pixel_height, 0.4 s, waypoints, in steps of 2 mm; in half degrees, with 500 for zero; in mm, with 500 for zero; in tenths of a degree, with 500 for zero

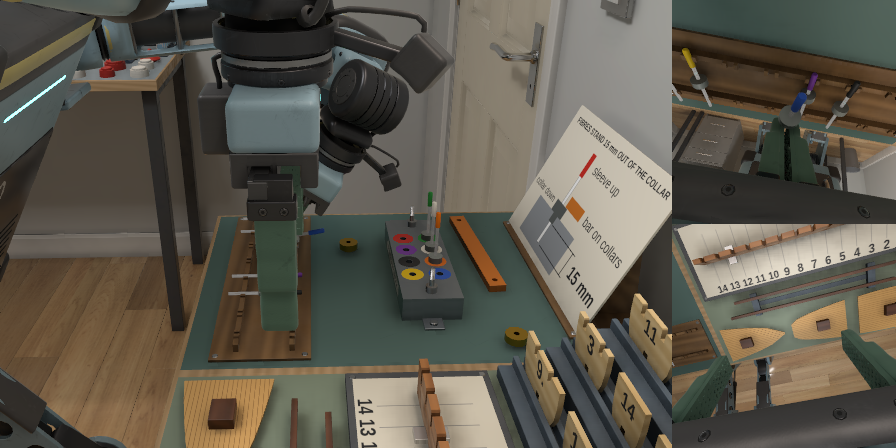R -33 218 390, 0 100 0, 2 0 -100, 110. L -73 393 774, -53 85 5, -5 3 -100, 3. Base. Camera 1303, 0 44 90, 100 0 0

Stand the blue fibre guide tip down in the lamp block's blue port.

R284258543 L339225464501497439498 B500500500
